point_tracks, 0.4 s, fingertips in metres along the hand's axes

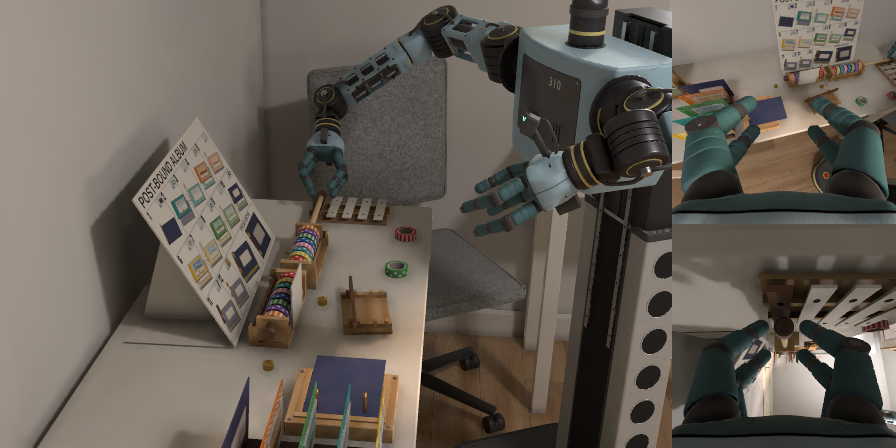R -32 -80 1994, -9 91 -41, 99 4 -12, 31, tips 19 -23 131, 19 24 131, -19 23 131, -19 -23 131. L 203 -23 1242, -78 35 51, 37 -39 84, 56, tips 19 36 131, 19 -36 131, -19 -36 131, -19 36 131. Base. Camera 814, 0 -91 -42
0: (325.6, 139.7, 2.044)
1: (309.1, 186.3, 1.997)
2: (331.9, 187.2, 1.991)
3 thumb: (0.019, -0.023, 0.131)
4 index: (0.019, 0.024, 0.131)
5 middle: (-0.019, 0.023, 0.131)
6 ring: (-0.019, -0.023, 0.131)
10: (562.1, 173.3, 1.181)
11: (488.9, 196.6, 1.274)
12: (475.8, 217.1, 1.210)
13 thumb: (0.019, 0.036, 0.131)
14 index: (0.019, -0.036, 0.131)
15 middle: (-0.019, -0.036, 0.131)
16 ring: (-0.019, 0.036, 0.131)
base: (0.000, 0.000, 0.000)

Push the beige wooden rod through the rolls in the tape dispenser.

0: (327.9, 138.5, 2.058)
1: (311.6, 184.7, 2.011)
2: (334.1, 185.6, 2.005)
3 thumb: (0.018, -0.023, 0.130)
4 index: (0.019, 0.023, 0.131)
6 ring: (-0.019, -0.022, 0.131)
10: (562.1, 173.3, 1.181)
11: (489.0, 196.4, 1.274)
12: (475.8, 217.1, 1.209)
13 thumb: (0.019, 0.037, 0.131)
14 index: (0.019, -0.037, 0.130)
16 ring: (-0.019, 0.037, 0.131)
